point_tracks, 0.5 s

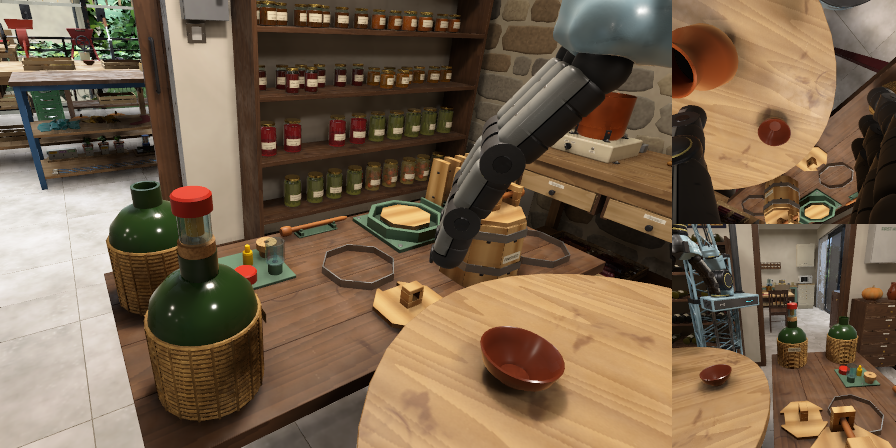R 167 12 261, -4 90 44, -95 -18 27, 152, tips 0 -92 176, 30 90 178, 0 90 178, -30 90 178. Base. Camera 517, 5 -90 -44
0: (679.0, 32.2, 0.208)
1: (768.8, 271.0, 0.238)
2: (459.8, 217.7, 0.285)
3: (0.000, -0.092, 0.176)
4: (0.030, 0.090, 0.178)
5: (0.000, 0.090, 0.178)
6: (-0.030, 0.090, 0.178)
base: (0.000, 0.000, 0.000)

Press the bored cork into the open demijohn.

0: (674.7, 35.1, 0.212)
1: (764.0, 270.3, 0.241)
2: (459.4, 217.7, 0.288)
base: (0.106, 0.000, 0.000)
